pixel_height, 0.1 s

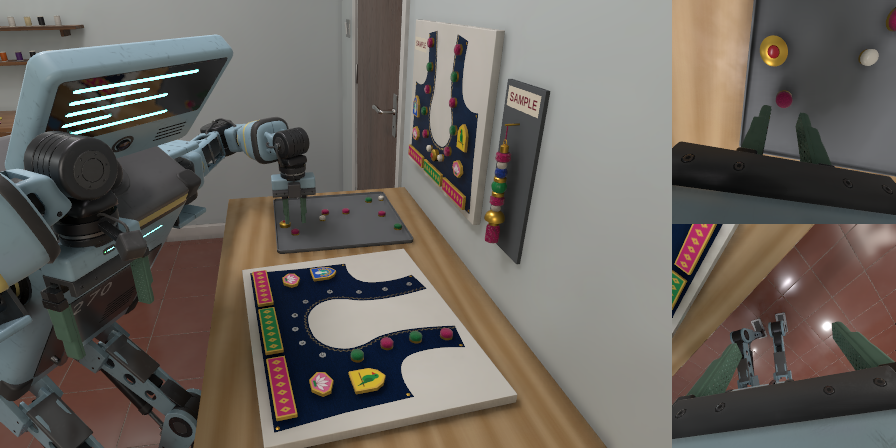R -294 372 502, 0 100 0, -36 0 -93, 110. L -117 536 1160, 0 100 0, 99 0 15, 32. Base. Camera 590, -1 43 90, 100 1 0

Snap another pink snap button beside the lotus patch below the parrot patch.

R112318219 L294217053 B500500500
